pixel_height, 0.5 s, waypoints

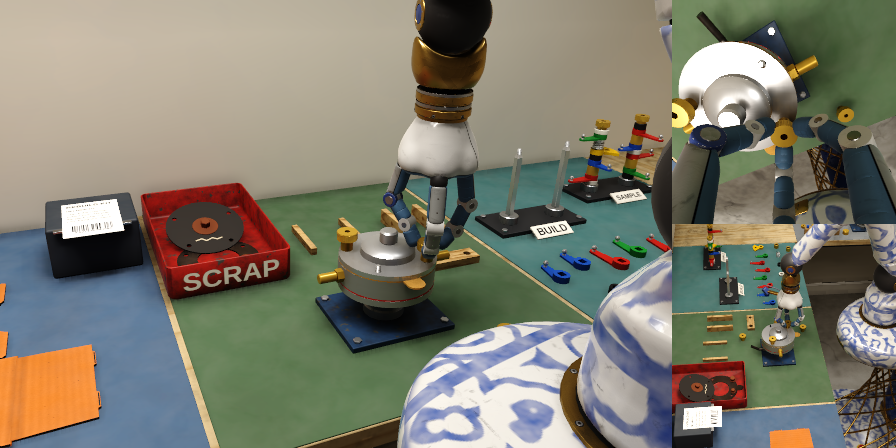R 117 309 629, 0 100 0, 82 0 -57, 19, tips 0 -18 145, 15 9 145, -15 9 145. Base. Camera 429, 1 42 91, 100 -3 0

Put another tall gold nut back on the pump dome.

R428240119500598500485t500510495i485493492m515490491 B500500500
